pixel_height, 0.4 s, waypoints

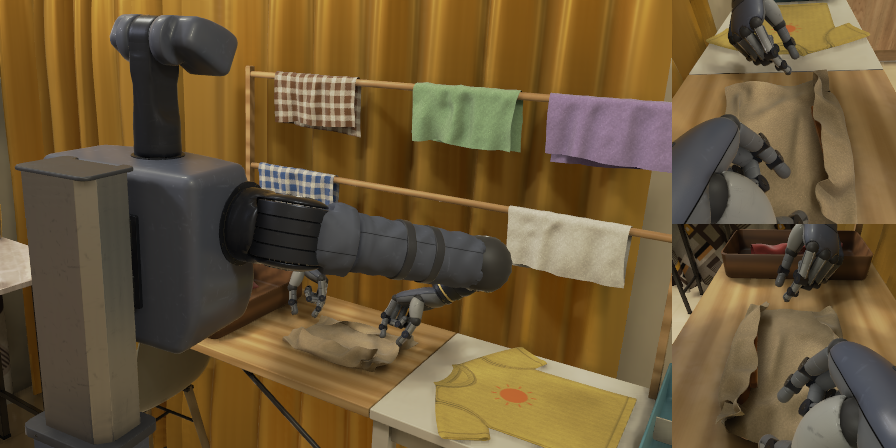R 142 619 1286, -43 81 -39, -67 0 74, 19, tips 15 23 124, 15 70 125, 6 44 74, -10 40 66, -21 39 60. L -49 619 1406, -12 85 -51, -97 0 23, 19, tips 15 -23 124, 15 -70 125, 6 -44 74, -10 -40 66, -21 -39 59. Base. Camera 680, 1 28 96, 100 -4 0

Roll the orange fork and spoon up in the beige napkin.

R398322078519536471500t500500500i500500500m500500500r500500499l500500500 L313299077532465497501t500500500i500500500m500500500r500500499l500499500 B500500500
